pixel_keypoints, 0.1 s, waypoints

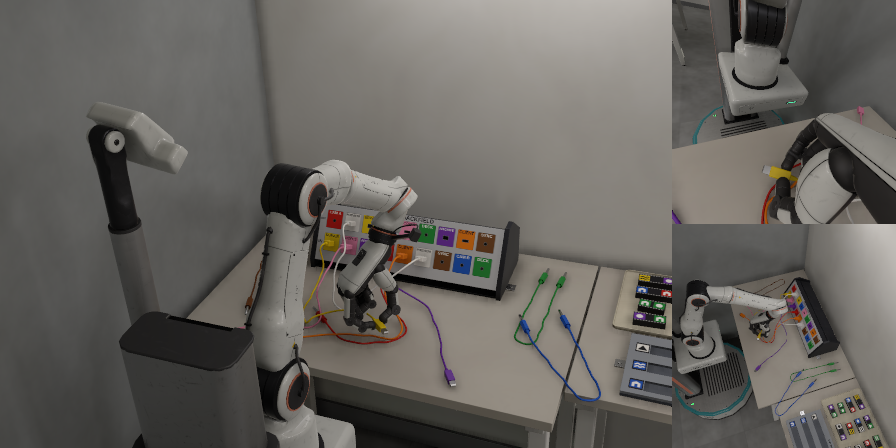R 96 231 1864, 31 90 31, -90 38 -21, 2, tips 24 50 154, 26 82 157, 9 64 89, -14 60 80, -31 59 72. Base. Camera 1178, -7 -87 -50

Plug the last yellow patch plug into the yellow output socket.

R525567499542632503536634508t502515493i503484491m500500500r500500500l501500500 B501499500
